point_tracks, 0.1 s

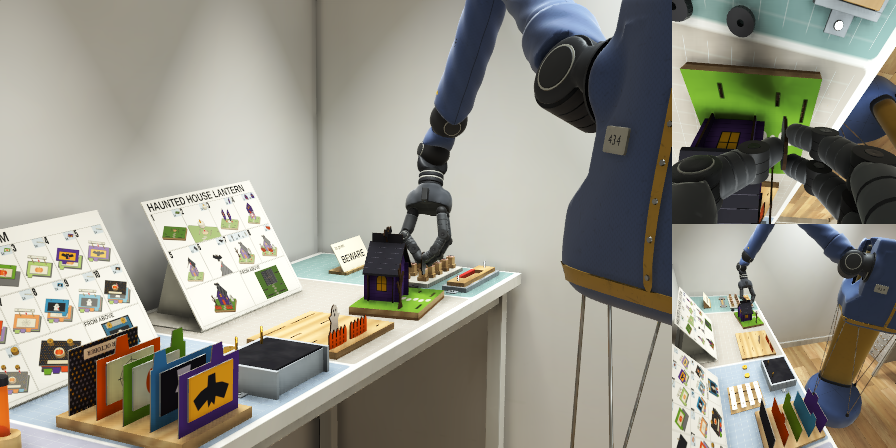R 206 74 2345, -12 94 -32, 95 1 -32, 0, tips 0 -11 176, 15 10 177, -15 9 178. Base. Camera 551, 0 -99 -17
0: (427.4, 206.7, 2.383)
1: (418.7, 254.5, 2.349)
2: (427.0, 254.7, 2.342)
3: (0.000, -0.011, 0.176)
4: (0.015, 0.010, 0.177)
5: (-0.015, 0.009, 0.178)
base: (0.000, 0.000, 0.000)

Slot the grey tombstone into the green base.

0: (425.1, 218.8, 2.392)
1: (416.7, 266.3, 2.355)
2: (425.0, 266.5, 2.349)
3: (0.000, 0.001, 0.171)
4: (0.015, 0.003, 0.174)
5: (-0.015, 0.000, 0.174)
